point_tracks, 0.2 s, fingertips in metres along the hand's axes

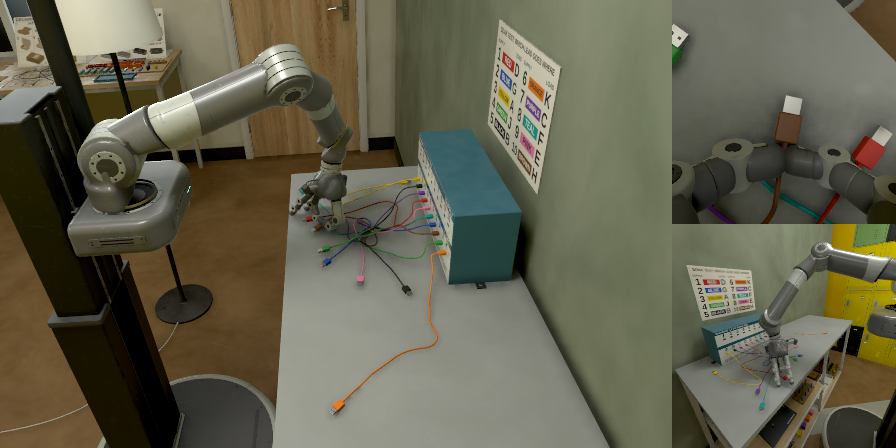R -37 5 1584, -13 89 44, -66 -40 63, 0, tips 0 -10 157, 30 114 166, 0 7 159, -30 117 164. Base. Camera 893, -5 -83 -55
0: (327.4, 187.7, 1.531)
1: (324.8, 225.9, 1.578)
2: (320.5, 223.2, 1.590)
3 thumb: (0.000, -0.010, 0.157)
4 index: (0.030, 0.114, 0.166)
5 middle: (0.000, 0.007, 0.159)
6 ring: (-0.030, 0.117, 0.164)
base: (0.000, 0.000, 0.000)

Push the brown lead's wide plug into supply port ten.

0: (327.2, 184.3, 1.526)
1: (324.6, 222.9, 1.572)
2: (320.2, 220.2, 1.584)
3 thumb: (0.000, 0.002, 0.149)
4 index: (0.030, 0.106, 0.171)
5 middle: (0.000, -0.012, 0.146)
6 ring: (-0.030, 0.109, 0.170)
